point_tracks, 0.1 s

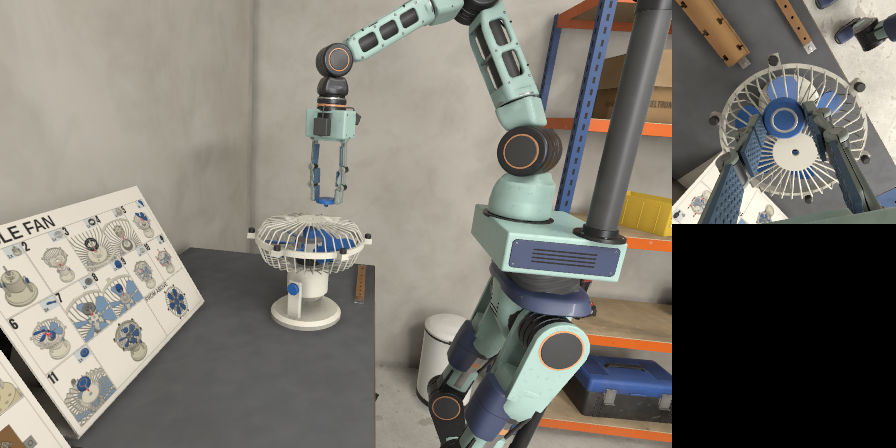R -21 -72 933, -6 96 26, 90 16 -39, 46. Base. Camera 449, 7 -96 -26
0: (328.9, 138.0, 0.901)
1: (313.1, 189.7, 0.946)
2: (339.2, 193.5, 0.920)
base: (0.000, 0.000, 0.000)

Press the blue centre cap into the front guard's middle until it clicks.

0: (318.9, 140.4, 0.860)
1: (304.5, 194.7, 0.902)
2: (327.6, 198.3, 0.880)
